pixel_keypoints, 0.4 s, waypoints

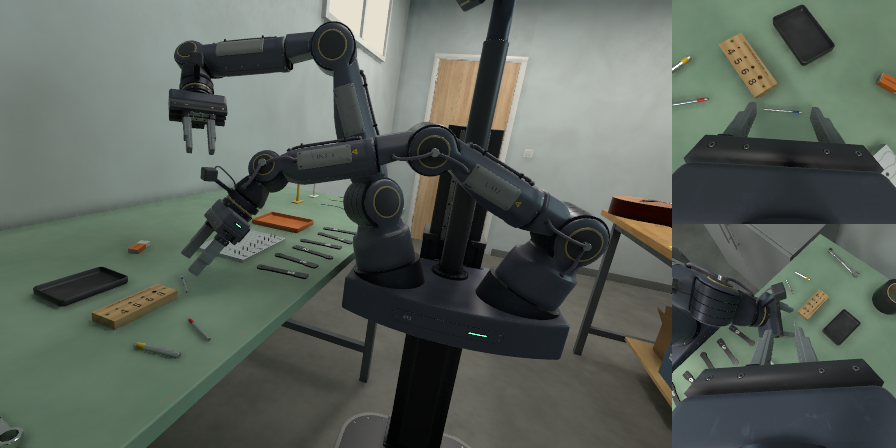R -271 -155 737, 19 91 -36, -90 1 -44, 31. L -274 67 703, -64 76 -11, -49 -28 83, 78. Camera 331, 11 -96 -26

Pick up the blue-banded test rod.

R362313500 L391509503346565504352596504
